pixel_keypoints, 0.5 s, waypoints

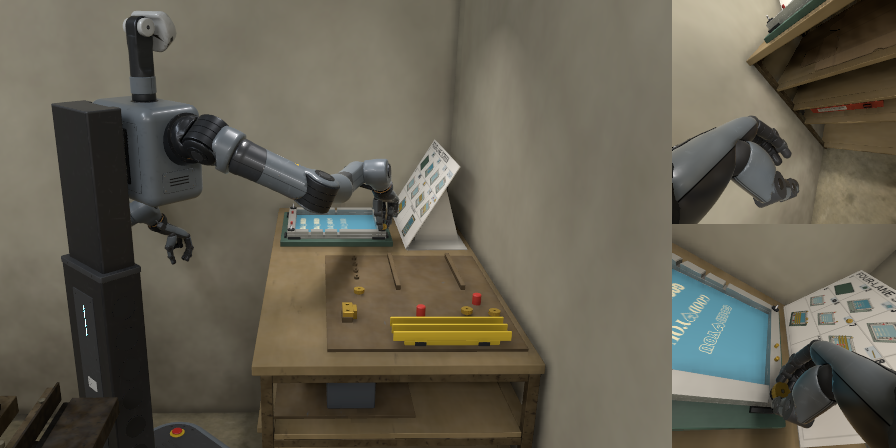R 145 2 2095, -2 95 31, 40 -27 87, 16, tips 17 31 123, 25 65 124, 6 63 124, -13 40 61. L -521 114 2230, -1 95 31, -69 22 -69, 30, tips 17 -24 124, 26 -70 125, 6 -70 125, -13 -41 66. Base. Camera 1597, 1 -95 -31

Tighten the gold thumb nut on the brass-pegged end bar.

R546443500543500504547497497t504526490i499484495m500487494r500502495 L341499500337553498351546502t500500500i500500500m500500500r500500499 B500500500
